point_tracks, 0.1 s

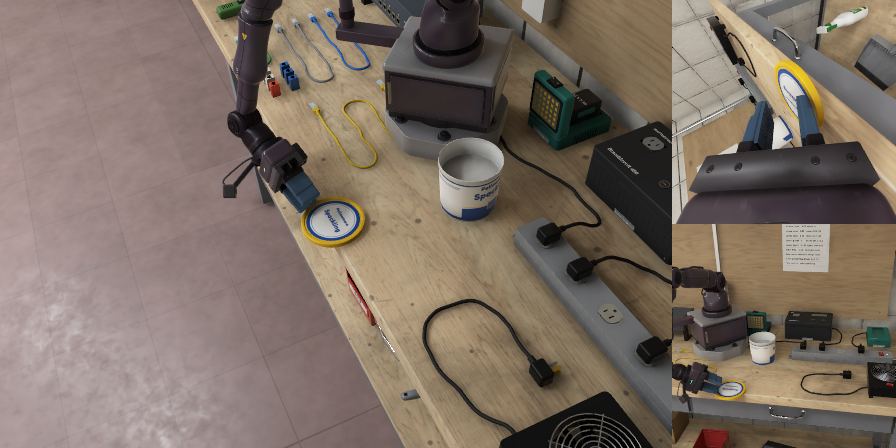R -53 -45 1213, 62 78 -12, -18 28 94, 31. Camera 908, -9 -67 -74
0: (264.4, 146.4, 1.227)
1: (307.0, 193.2, 1.189)
2: (303.2, 202.4, 1.237)

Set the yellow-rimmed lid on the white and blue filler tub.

0: (250.8, 151.3, 1.247)
1: (295.9, 189.5, 1.197)
2: (294.1, 202.1, 1.243)
